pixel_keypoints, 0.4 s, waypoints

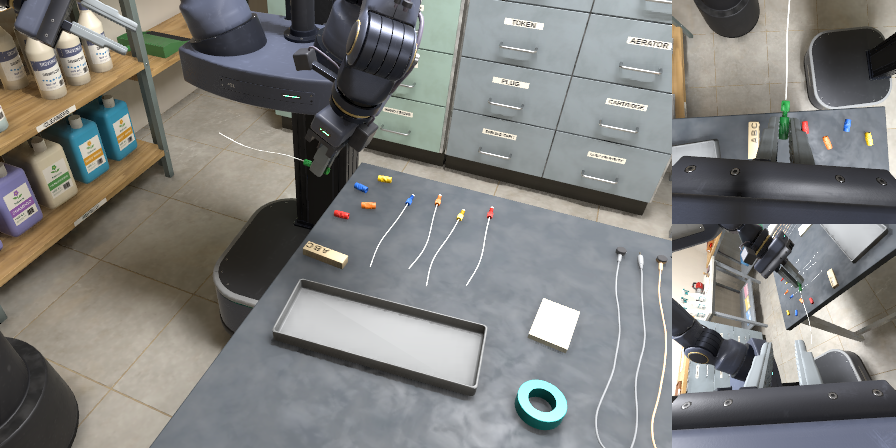R -297 -262 780, 85 36 39, -40 91 3, 25. L -21 -92 853, -34 56 75, 54 -54 65, 11. Camera 1399, 0 -76 -65

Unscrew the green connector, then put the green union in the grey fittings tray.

R203223512298226489296273513 L444229452422321452414329460
